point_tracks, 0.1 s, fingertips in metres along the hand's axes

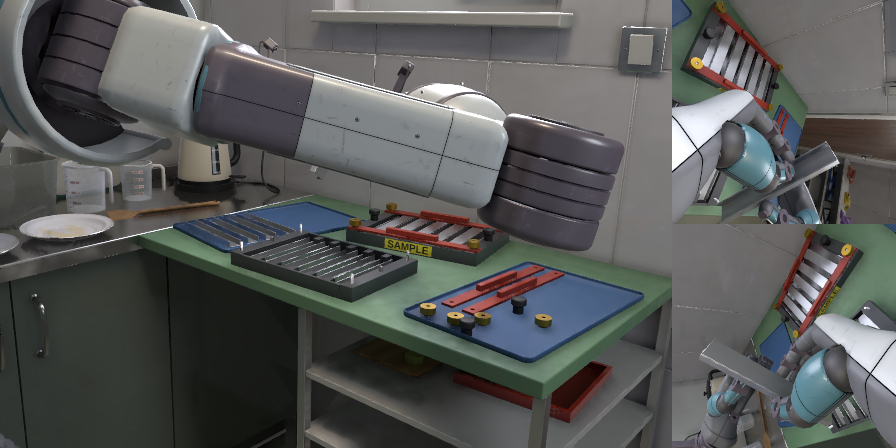R 10 -161 1337, -70 -18 69, 54 49 68, 27, tips 21 34 153, 29 82 154, 6 81 155. L 20 -202 1377, 70 21 -68, -53 -49 -69, 0, tips 21 -49 153, 29 -66 154, 6 -66 154. Base. Camera 477, 2 -96 -27
0: (388.8, 144.1, 1.254)
1: (333.8, 129.9, 1.321)
2: (347.2, 144.4, 1.353)
3 thumb: (0.021, 0.034, 0.153)
4 index: (0.029, 0.082, 0.154)
5 middle: (0.006, 0.081, 0.155)
10: (303.8, 112.1, 1.459)
11: (342.8, 115.3, 1.370)
12: (348.2, 121.4, 1.384)
13 thumb: (0.021, -0.049, 0.153)
14 index: (0.029, -0.066, 0.154)
15 middle: (0.006, -0.066, 0.154)
base: (0.000, 0.000, 0.000)

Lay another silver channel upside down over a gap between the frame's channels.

0: (388.9, 144.1, 1.254)
1: (334.1, 130.1, 1.322)
2: (347.1, 144.2, 1.353)
3 thumb: (0.022, 0.037, 0.153)
4 index: (0.030, 0.081, 0.154)
5 middle: (0.006, 0.082, 0.154)
10: (303.8, 112.0, 1.459)
11: (342.8, 115.3, 1.370)
12: (348.2, 121.4, 1.384)
13 thumb: (0.022, -0.063, 0.147)
14 index: (0.029, -0.056, 0.150)
15 middle: (0.007, -0.060, 0.151)
